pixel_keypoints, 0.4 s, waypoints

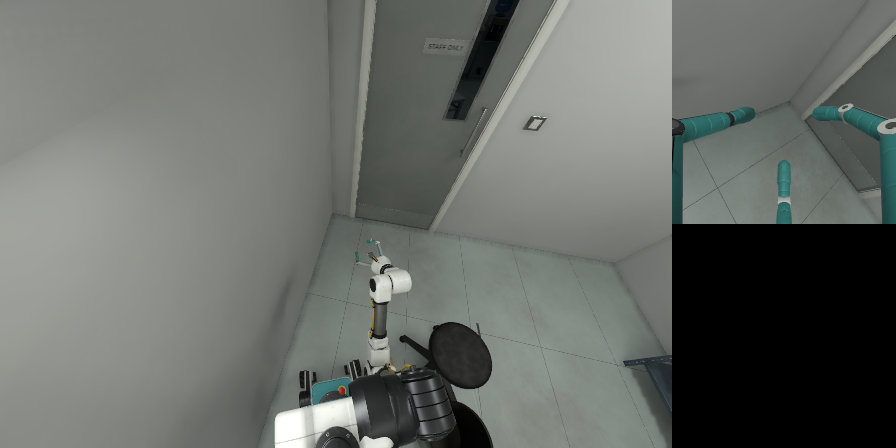R 141 127 1073, -28 -28 92, 94 -28 21, 72, tips 0 -42 200, 37 21 200, -37 21 199. Base. Head -10 52. Camera 1903, 0 -61 -79

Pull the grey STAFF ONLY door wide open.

R539554500t500500500i500500500m500500501 B625457486 E500500
